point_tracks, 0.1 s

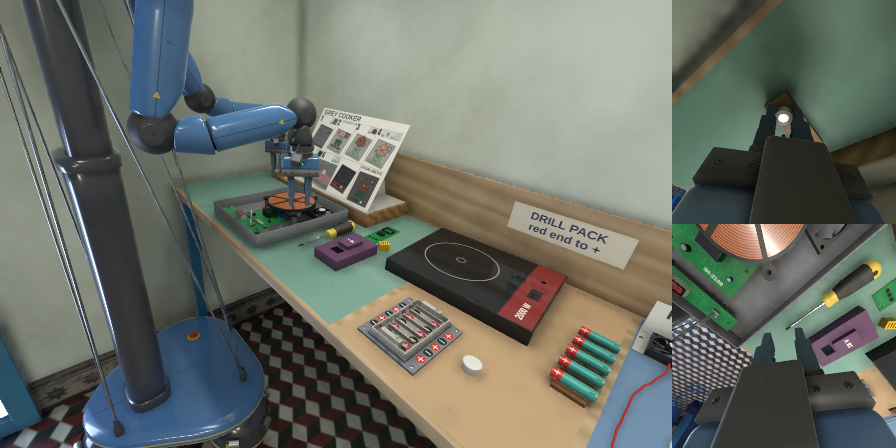R -99 -64 873, -7 90 42, 98 -2 20, 31. L -255 -242 1415, -7 90 43, 99 9 -4, 24. Base. Camera 1295, 7 -90 -43
0: (299.2, 155.3, 0.822)
1: (288.6, 199.4, 0.867)
2: (307.7, 199.4, 0.878)
10: (276.4, 140.0, 1.363)
11: (281.7, 168.1, 1.414)
12: (271.7, 167.2, 1.416)
base: (0.000, 0.000, 0.000)

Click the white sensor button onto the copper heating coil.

0: (299.1, 155.3, 0.822)
1: (288.6, 199.4, 0.867)
2: (307.6, 199.4, 0.877)
10: (276.3, 130.0, 1.342)
11: (278.9, 158.7, 1.393)
12: (274.3, 158.3, 1.394)
